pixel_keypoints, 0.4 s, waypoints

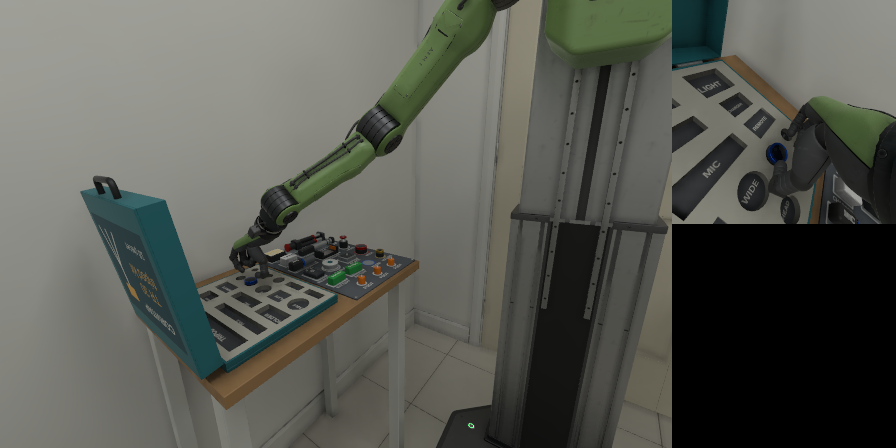R -214 132 764, 2 95 32, -85 -16 50, 25, tips 17 19 106, 16 75 107, 6 44 74, -10 40 66. Base. Camera 1159, -6 -96 -27

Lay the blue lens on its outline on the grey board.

R409522511423592504408584509t500500500i500500500m500500500r500500500
